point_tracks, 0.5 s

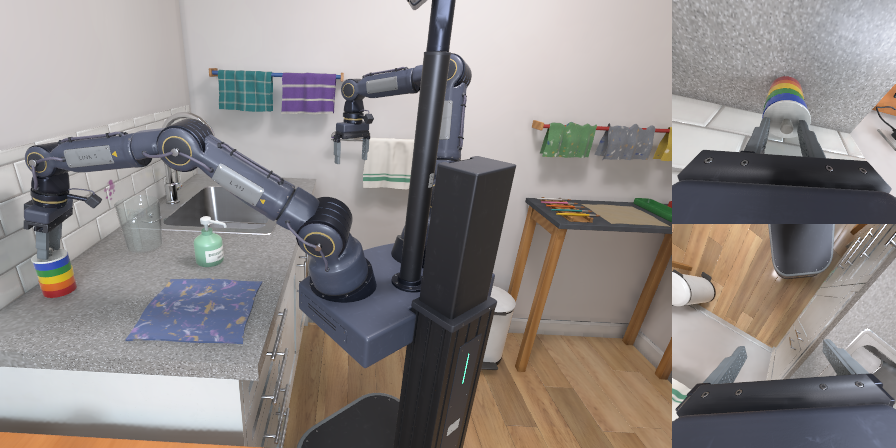R 53 -227 1304, -3 92 39, -80 21 -56, 110. L -680 60 894, -28 90 34, 14 39 -91, 40. Base. Camera 1451, 3 -92 -39
0: (352.0, 121.7, 1.257)
1: (364.5, 155.2, 1.341)
2: (335.3, 159.5, 1.267)
10: (49.1, 201.9, 0.853)
11: (40.7, 254.1, 0.867)
12: (54.7, 242.6, 0.921)
base: (0.000, 0.000, 0.000)

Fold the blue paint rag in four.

0: (351.9, 121.7, 1.257)
1: (364.5, 155.2, 1.341)
2: (335.3, 159.5, 1.267)
10: (49.3, 188.4, 0.828)
11: (40.2, 242.8, 0.840)
12: (55.5, 231.0, 0.898)
